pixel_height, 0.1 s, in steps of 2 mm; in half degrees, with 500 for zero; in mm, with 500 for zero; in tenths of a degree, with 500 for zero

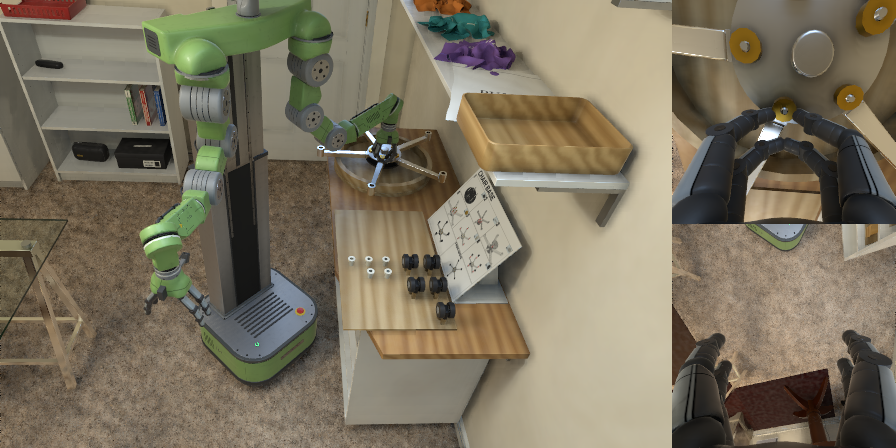R -342 1003 784, 0 100 0, 98 0 -20, 126, tips 18 -74 147, 18 74 147, -18 74 147, -18 -74 147. L 282 1105 1721, 0 100 -1, 99 0 14, 16, tips 18 16 145, 18 -16 145, -18 -5 141, -18 5 141. Base. Camera 1978, 5 65 76, 100 -7 0

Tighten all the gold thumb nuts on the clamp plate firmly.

R177310487500500500500 L382158437502515500485t500473486i500540475m500527482r500473483 B500500500
